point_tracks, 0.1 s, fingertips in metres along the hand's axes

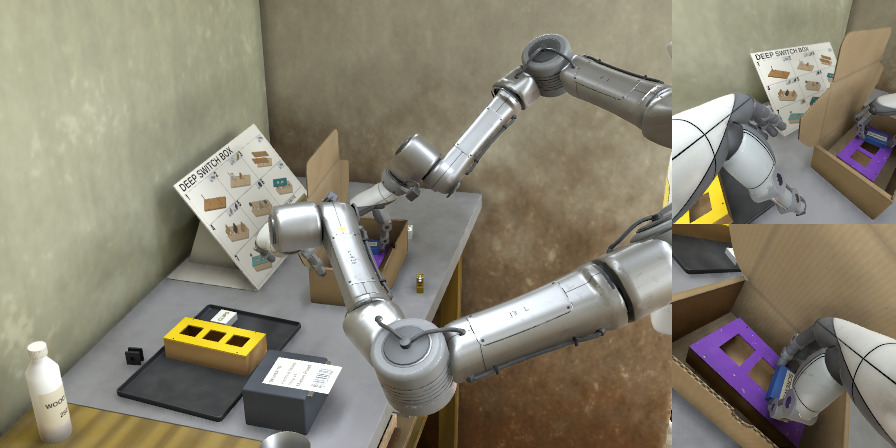R 65 47 1855, 4 88 48, -99 -1 11, 44, tips 13 19 134, 25 79 135, 6 80 135, -11 81 131. L -67 61 1600, 36 52 78, 75 33 -57, 93, tips 10 4 134, 25 -106 135, 7 -105 136, -11 -106 132. Base. Camera 1803, -4 -90 -43
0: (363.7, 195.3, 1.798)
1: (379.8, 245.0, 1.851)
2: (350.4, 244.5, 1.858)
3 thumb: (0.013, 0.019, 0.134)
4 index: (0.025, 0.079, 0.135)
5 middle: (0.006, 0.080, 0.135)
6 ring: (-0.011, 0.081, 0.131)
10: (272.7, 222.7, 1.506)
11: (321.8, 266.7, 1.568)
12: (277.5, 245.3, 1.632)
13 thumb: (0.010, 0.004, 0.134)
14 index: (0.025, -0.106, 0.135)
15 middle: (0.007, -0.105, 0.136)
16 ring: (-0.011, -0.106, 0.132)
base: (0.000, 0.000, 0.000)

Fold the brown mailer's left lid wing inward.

0: (363.7, 196.1, 1.799)
1: (376.6, 245.7, 1.853)
2: (353.8, 245.4, 1.858)
3 thumb: (0.010, 0.041, 0.129)
4 index: (0.024, 0.068, 0.133)
5 middle: (0.006, 0.073, 0.134)
6 ring: (-0.011, 0.078, 0.131)
10: (279.1, 225.8, 1.536)
11: (327.0, 268.9, 1.598)
12: (283.1, 247.7, 1.661)
13 thumb: (0.009, 0.004, 0.134)
15 middle: (0.007, -0.106, 0.136)
